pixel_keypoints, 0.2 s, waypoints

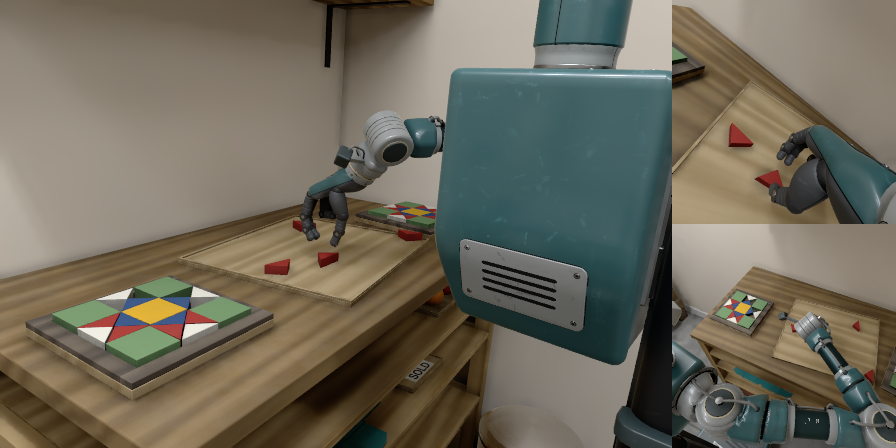R -23 23 943, -8 96 28, -81 -23 54, 33, tips 15 23 124, 24 70 125, 7 70 125, -10 40 66, -22 39 60. Base. Camera 330, 5 -96 -26

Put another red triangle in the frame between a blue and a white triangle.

R494431511501530510477519512t500500500i500500500m500499500r500500500l500500500 B500500500
